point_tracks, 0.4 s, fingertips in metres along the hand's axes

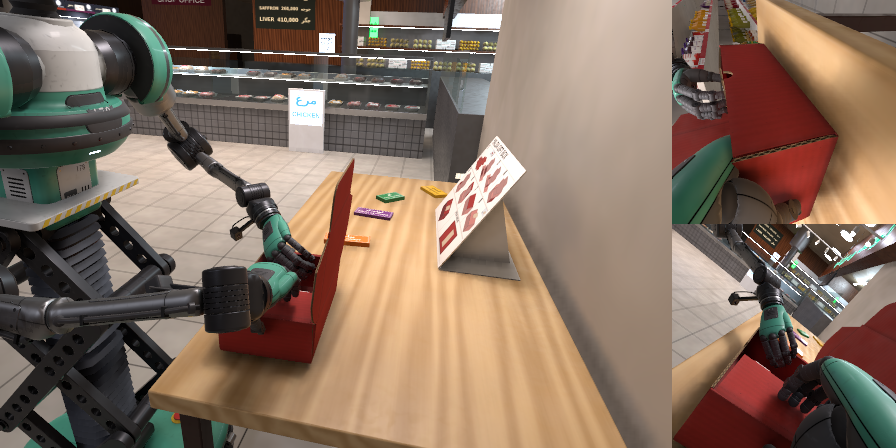R -115 143 672, 2 70 72, 17 -71 68, 47, tips 15 17 124, 21 79 125, 4 81 125, -12 80 122, -27 82 110. L -69 105 901, 76 63 16, 13 -39 91, 4, tips 17 -38 124, 21 -56 124, 4 -57 124, -12 -57 121, -27 -56 108. Base. Camera 487, 4 -92 -39
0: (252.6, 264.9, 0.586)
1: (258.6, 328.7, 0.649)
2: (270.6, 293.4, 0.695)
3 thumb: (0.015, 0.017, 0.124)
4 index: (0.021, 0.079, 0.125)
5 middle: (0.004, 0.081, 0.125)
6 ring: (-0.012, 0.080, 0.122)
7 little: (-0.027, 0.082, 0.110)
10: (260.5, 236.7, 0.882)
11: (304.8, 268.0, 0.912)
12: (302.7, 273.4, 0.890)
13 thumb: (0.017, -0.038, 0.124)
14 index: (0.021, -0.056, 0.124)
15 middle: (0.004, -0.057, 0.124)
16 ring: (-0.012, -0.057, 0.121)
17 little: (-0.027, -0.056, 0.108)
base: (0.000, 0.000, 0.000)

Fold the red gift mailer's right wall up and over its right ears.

0: (261.3, 257.6, 0.618)
1: (263.3, 324.0, 0.666)
2: (270.0, 309.1, 0.695)
3 thumb: (0.016, 0.036, 0.121)
4 index: (0.021, 0.066, 0.123)
5 middle: (0.004, 0.071, 0.123)
6 ring: (-0.012, 0.071, 0.122)
7 little: (-0.027, 0.073, 0.110)
10: (259.7, 240.7, 0.890)
11: (304.4, 271.3, 0.915)
12: (302.5, 275.8, 0.897)
13 thumb: (0.019, -0.067, 0.109)
14 index: (0.020, -0.042, 0.118)
15 middle: (0.004, -0.050, 0.121)
16 ring: (-0.012, -0.055, 0.120)
17 little: (-0.027, -0.055, 0.108)
